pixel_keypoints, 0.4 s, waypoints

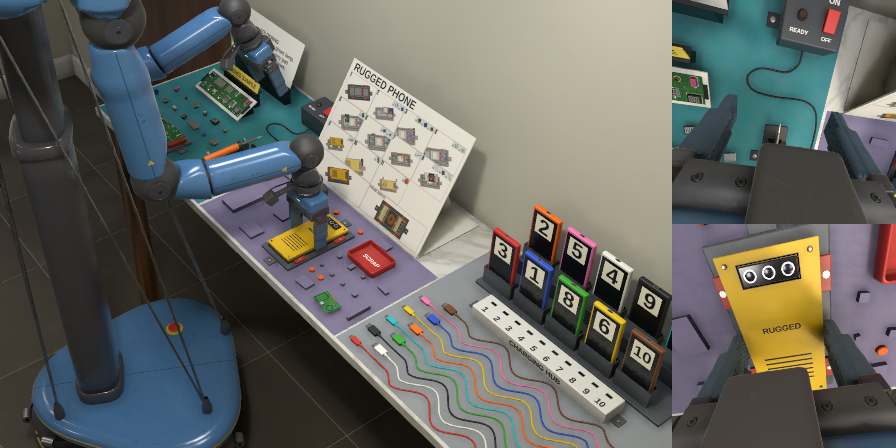R -62 19 2154, 0 76 65, 61 51 -61, 79. L -165 -353 2383, 32 64 70, 60 43 -67, 94. Base. Camera 2235, 0 -76 -65

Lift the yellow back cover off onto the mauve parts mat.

R426394533418441530440470534 L414233500445299500420277500 B500500500
